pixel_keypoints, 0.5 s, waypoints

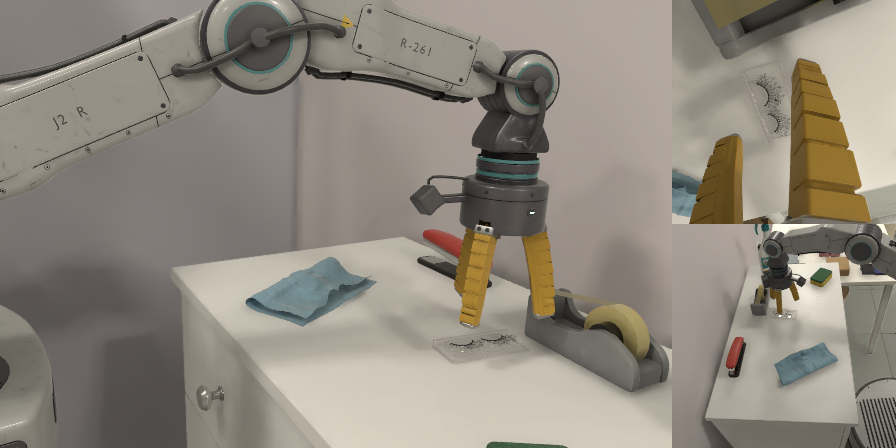R 173 95 655, -3 97 25, 37 24 -90, 82. Camera 303, 3 -97 -25

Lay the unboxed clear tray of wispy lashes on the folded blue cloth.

R659532521625657516675713524
